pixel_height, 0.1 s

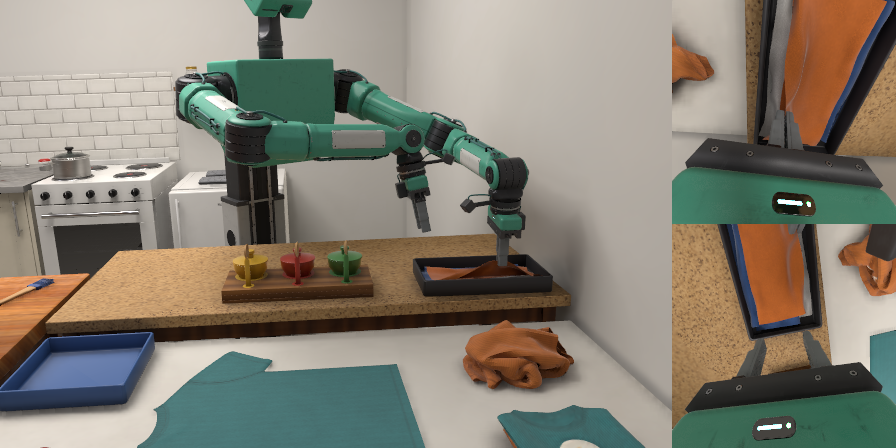R 200 357 1361, 19 97 -11, 2 -12 -99, 55. L 377 433 1307, 1 100 8, -2 -8 100, 2. Base. Camera 503, -1 25 97, 100 3 0

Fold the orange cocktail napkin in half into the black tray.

R422224146 L501259070501500500498 B500500500
